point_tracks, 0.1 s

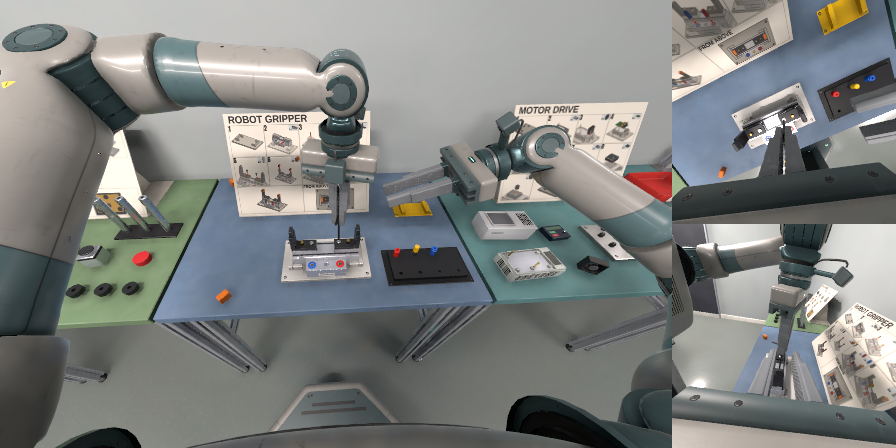R 113 -60 456, -94 27 22, -6 -74 67, 28. L 7 -14 496, 0 69 73, 97 17 -16, 5. Base. Camera 523, 0 -67 -74
0: (452.2, 174.5, 0.430)
1: (393.0, 201.2, 0.440)
2: (387.8, 186.0, 0.472)
10: (338.9, 170.1, 0.409)
11: (343.4, 217.5, 0.494)
12: (332.6, 215.7, 0.498)
base: (0.000, 0.000, 0.000)

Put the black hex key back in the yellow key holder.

0: (452.2, 174.5, 0.430)
1: (393.0, 201.2, 0.441)
2: (387.8, 186.0, 0.472)
10: (340.0, 167.5, 0.405)
11: (344.3, 215.8, 0.490)
12: (333.5, 214.0, 0.494)
